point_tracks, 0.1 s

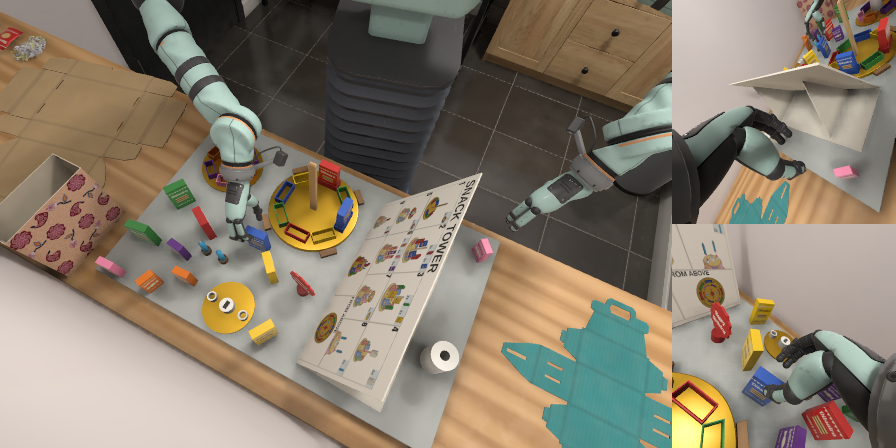R -173 5 772, 19 51 84, -40 82 -41, 35, tips 13 15 105, 20 63 105, 5 64 105. L 340 -14 671, -5 43 90, 83 -48 27, 36, tips 13 -15 105, 21 -63 106, 5 -64 106. Base. Camera 825, 4 -43 -90
0: (226.9, 192.0, 0.672)
1: (258.4, 214.6, 0.784)
2: (245.5, 236.6, 0.761)
3: (0.013, 0.015, 0.105)
4: (0.020, 0.063, 0.105)
5: (0.005, 0.064, 0.105)
10: (562.6, 180.2, 0.563)
11: (533.5, 208.1, 0.679)
12: (511.9, 222.9, 0.664)
13: (0.013, -0.015, 0.105)
14: (0.021, -0.063, 0.106)
15: (0.005, -0.064, 0.106)
base: (0.000, 0.000, 0.000)

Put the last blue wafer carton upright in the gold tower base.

0: (227.6, 195.2, 0.681)
1: (257.3, 219.8, 0.790)
2: (247.3, 236.7, 0.772)
3: (0.014, 0.026, 0.103)
4: (0.020, 0.058, 0.104)
5: (0.005, 0.059, 0.103)
10: (562.7, 180.3, 0.563)
11: (533.6, 208.1, 0.679)
12: (512.0, 222.9, 0.664)
